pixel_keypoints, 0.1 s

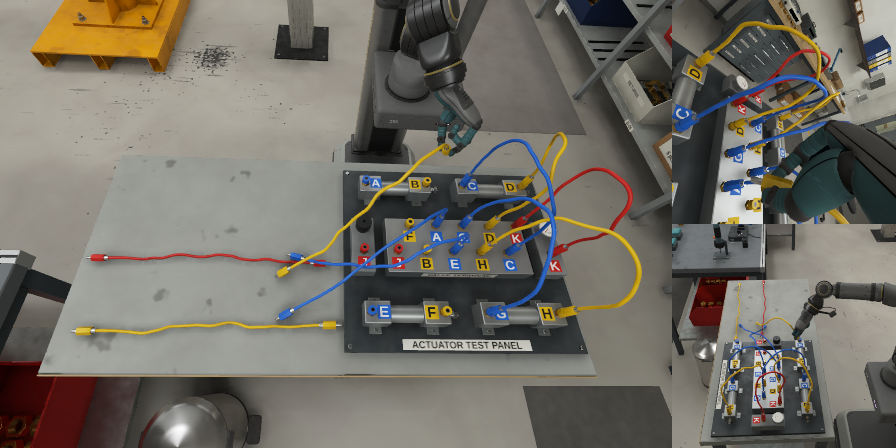R 208 -140 581, -14 66 74, 78 53 -32, 3, tips 12 28 104, 14 48 105, 6 38 53. Base. Camera 1482, 5 -44 -89

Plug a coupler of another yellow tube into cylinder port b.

R631304621601395570609399577t503526488i505474486m500500500 B500500500
